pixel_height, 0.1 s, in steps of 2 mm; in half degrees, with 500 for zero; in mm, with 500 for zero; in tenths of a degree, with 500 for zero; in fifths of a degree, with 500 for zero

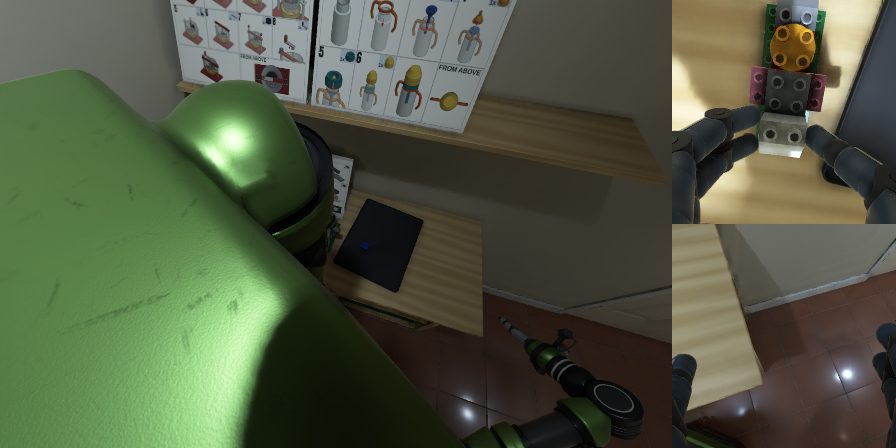R 586 751 59, 43 76 49, 83 -13 -54, 126, tips 0 -75 146, 12 74 147, -12 74 147. L -42 854 473, 1 99 13, 95 3 -30, 31, tips 0 23 144, 12 -25 146, -12 -26 146. Base. Head 58 59. Camera 1805, 0 86 51, 100 0 0

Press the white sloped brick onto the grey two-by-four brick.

R530334527500500500500 L325229478500500500505t500503500i500497500m500498500 B500500500
